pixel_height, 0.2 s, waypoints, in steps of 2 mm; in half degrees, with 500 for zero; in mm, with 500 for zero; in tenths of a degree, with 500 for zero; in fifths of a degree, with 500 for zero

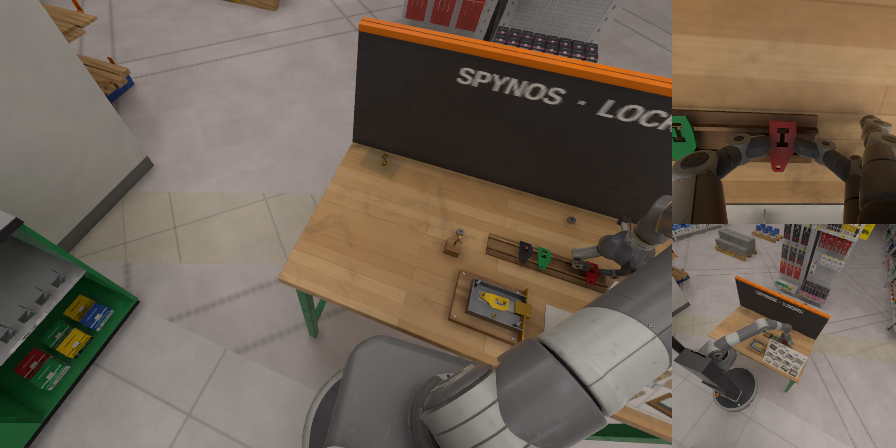R 754 860 384, 3 100 -1, 92 -3 -38, 26, tips 0 -27 158, 30 105 172, 0 22 160, -30 104 172. Base. Head 17 58. Camera 1735, 0 84 54, 100 0 0

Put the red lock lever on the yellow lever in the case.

R594266448501504499485t500503499i500500499m500495498r500496502
